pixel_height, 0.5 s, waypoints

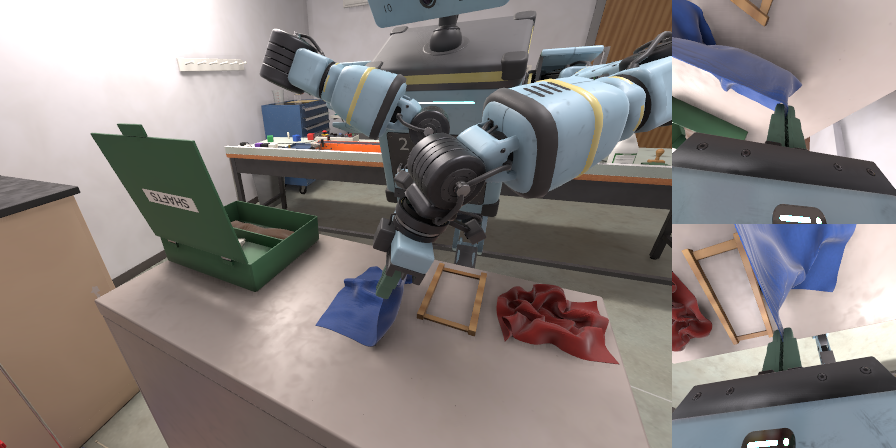R 167 303 580, 0 100 1, -87 0 49, 2. L 61 304 388, -30 94 17, -17 12 -98, 2. Base. Camera 420, -2 44 90, 100 5 0

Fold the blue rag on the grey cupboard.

R421224125500499499498 L383282125500501499501 B500500500
